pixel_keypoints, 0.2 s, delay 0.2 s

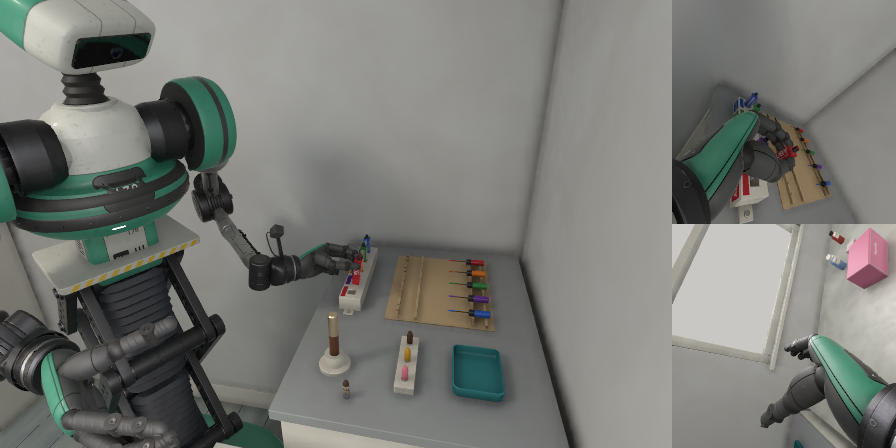R -174 150 428, 97 -26 5, 21 66 -72, 96, tips 15 -12 123, 21 106 124, 4 106 125, -13 107 122, -28 104 102. L 45 90 1007, 97 21 -15, -23 42 -88, 12, tips 15 -32 124, 24 -59 126, 6 -60 125, -10 -42 56, -22 -41 51. Base. Camera 610, -4 -91 -42

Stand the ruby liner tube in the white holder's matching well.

R206772500 L464554511511567506513561496t502482494i499510496m499508496r500500500l500500500 B500500500
